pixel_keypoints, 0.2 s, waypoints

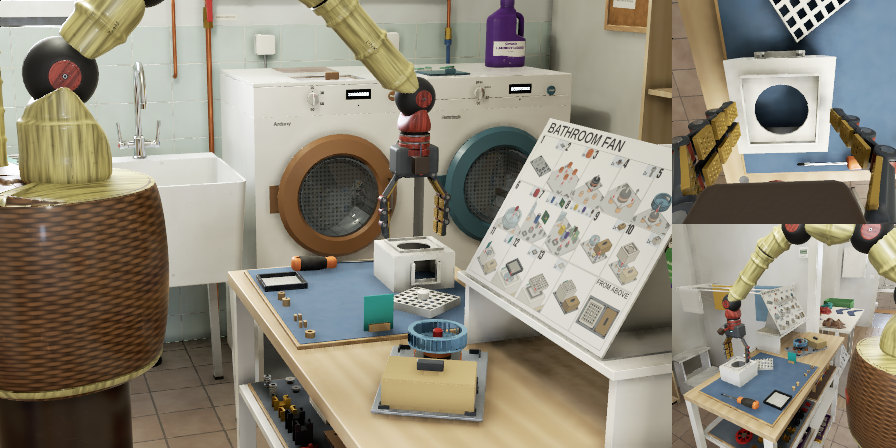R 160 14 2020, 0 97 24, -96 7 -28, 106. Base. Camera 616, 0 -97 -24

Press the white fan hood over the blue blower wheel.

R576426501603506501547514502 B500500500
